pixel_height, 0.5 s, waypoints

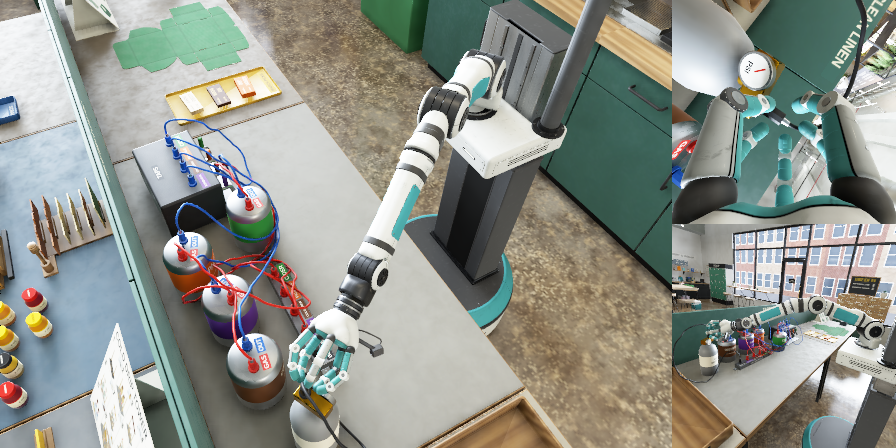R -55 1001 412, -47 34 -81, -52 -85 -5, 43, tips 0 -30 146, 27 -8 146, 17 22 145, -16 25 146, -29 -7 146. Base. Camera 1285, 0 78 63, 100 0 0

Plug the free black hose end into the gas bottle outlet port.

R321357295500500500506t500498501i504499500m502505501r497502501l497497501 B500500500
